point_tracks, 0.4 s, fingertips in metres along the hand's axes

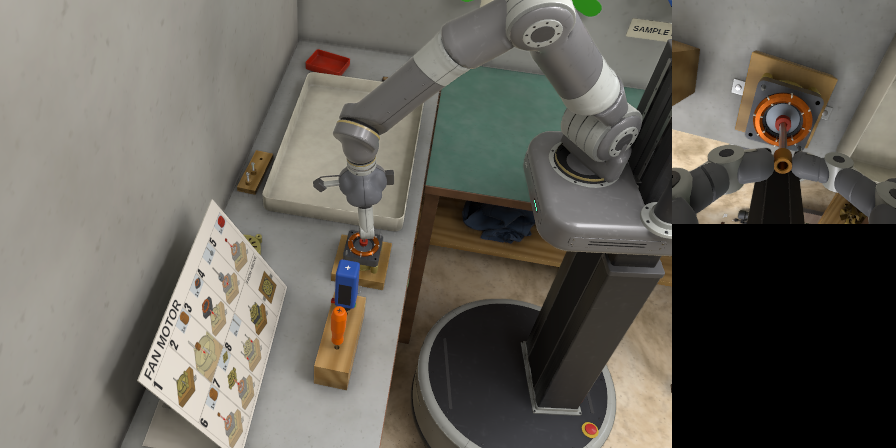R 66 -2 1500, 7 66 75, -5 -75 66, 12, tips 0 -20 158, 30 106 171, 0 16 160, -30 106 171. Camera 1255, 3 -67 -74
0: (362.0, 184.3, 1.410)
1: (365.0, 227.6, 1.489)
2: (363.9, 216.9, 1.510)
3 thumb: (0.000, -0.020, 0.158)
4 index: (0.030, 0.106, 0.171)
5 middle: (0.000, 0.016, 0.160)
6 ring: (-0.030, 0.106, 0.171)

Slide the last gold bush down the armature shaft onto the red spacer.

0: (361.3, 194.6, 1.432)
1: (364.0, 234.7, 1.515)
2: (363.3, 228.0, 1.529)
3 thumb: (0.000, -0.017, 0.157)
4 index: (0.030, 0.105, 0.171)
5 middle: (0.000, 0.012, 0.158)
6 ring: (-0.030, 0.106, 0.170)
